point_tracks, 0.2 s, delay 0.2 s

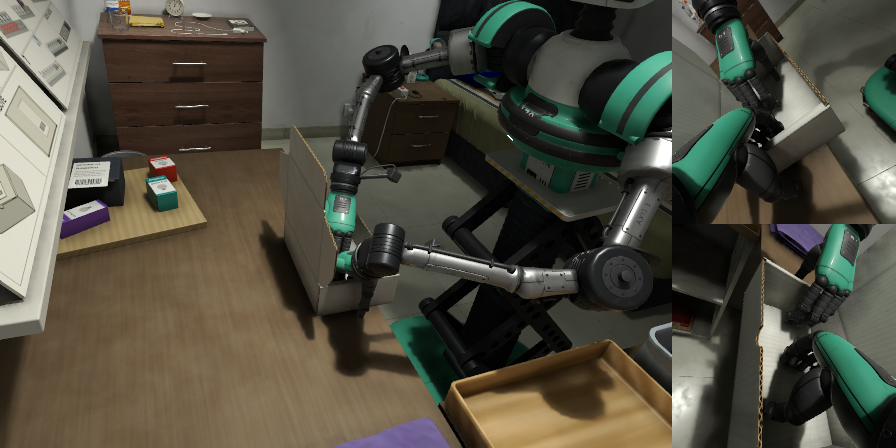R 8 67 1020, -13 82 56, -10 55 -83, 56, tips 15 11 124, 21 81 125, 4 83 125, -12 83 121, -28 86 109. L 36 142 893, -11 83 54, 32 55 -77, 57, tips 14 -10 124, 21 -83 125, 4 -83 125, -12 -83 121, -28 -85 109. Base. Camera 1402, 11 -82 -56
0: (346.8, 207.8, 0.953)
1: (340.4, 243.4, 1.051)
2: (337.2, 264.4, 0.988)
3: (0.015, 0.011, 0.124)
4: (0.021, 0.081, 0.125)
5: (0.004, 0.083, 0.125)
6: (-0.012, 0.083, 0.121)
7: (-0.028, 0.086, 0.109)
10: (362.3, 246.5, 0.828)
11: (360.9, 310.7, 0.863)
12: (346.9, 283.7, 0.923)
13: (0.014, -0.010, 0.124)
14: (0.021, -0.083, 0.125)
15: (0.004, -0.083, 0.125)
16: (-0.012, -0.083, 0.121)
17: (-0.028, -0.085, 0.109)
base: (0.000, 0.000, 0.000)

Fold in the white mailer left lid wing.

0: (346.3, 211.5, 0.959)
1: (340.1, 245.8, 1.059)
2: (336.6, 267.9, 0.994)
3: (0.016, 0.011, 0.125)
4: (0.021, 0.088, 0.125)
6: (-0.012, 0.084, 0.121)
10: (371.2, 215.5, 0.775)
11: (367.3, 283.6, 0.817)
12: (350.8, 255.6, 0.873)
14: (0.021, -0.082, 0.125)
